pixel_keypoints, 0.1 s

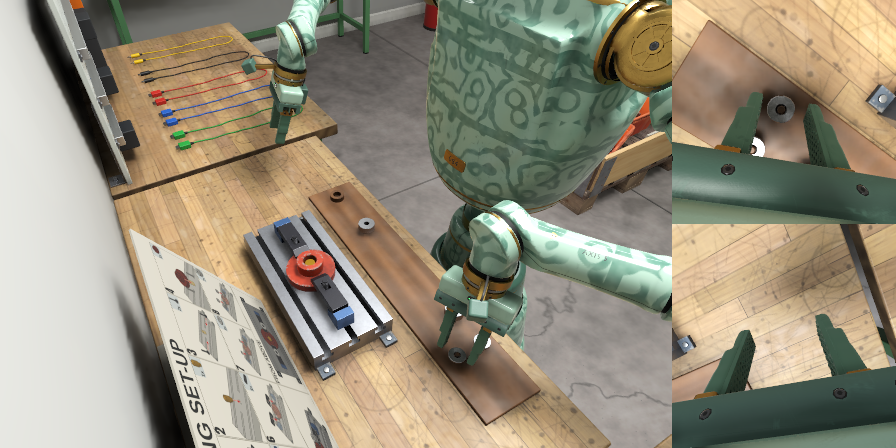R -133 -214 1045, -26 76 60, -28 -65 70, 59. L 193 194 721, -16 86 48, -79 -40 46, 41. Base. Camera 688, -3 -72 -69

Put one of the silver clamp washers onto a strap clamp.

R451285500 L644600510603674509637704509 B500500500
